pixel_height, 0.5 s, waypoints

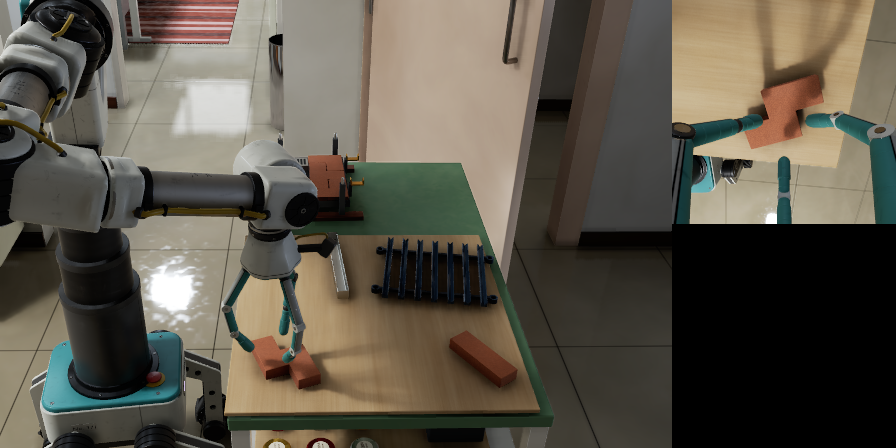R -79 779 895, 0 100 0, -37 0 -93, 57, tips 0 -35 199, 30 18 199, -30 17 200. Camera 840, 1 53 85, 100 -2 0

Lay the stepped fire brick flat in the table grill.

R274354035500500500500t500501500i499500500m500500500
